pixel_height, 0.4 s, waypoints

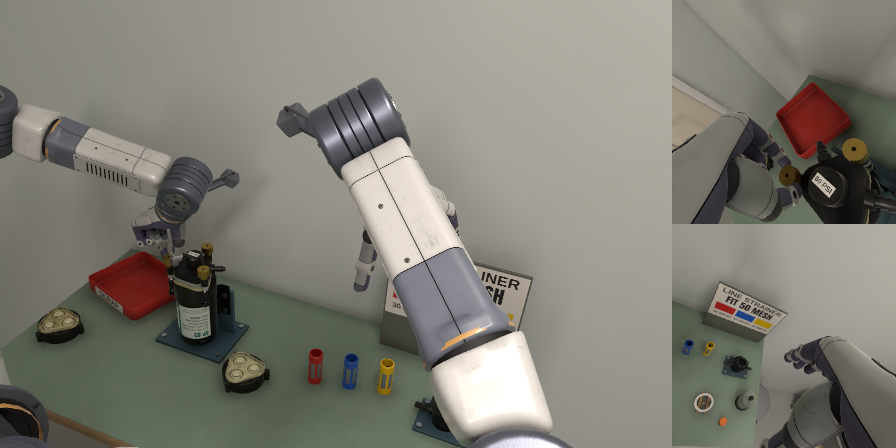R 92 402 592, 0 100 0, 67 0 74, 96, tips 15 -12 123, 21 106 124, 4 106 125, -13 107 122, -28 104 102. L -273 668 962, 1 100 0, 70 -1 -71, 9, tips 15 -30 124, 15 -63 125, 7 -45 63, -10 -43 56, -22 -42 51. Camera 875, 3 52 86, 100 -6 0

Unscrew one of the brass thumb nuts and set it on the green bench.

R393259474 L168252212500597501503t501502500i500499500m500500501r500500500l500501501
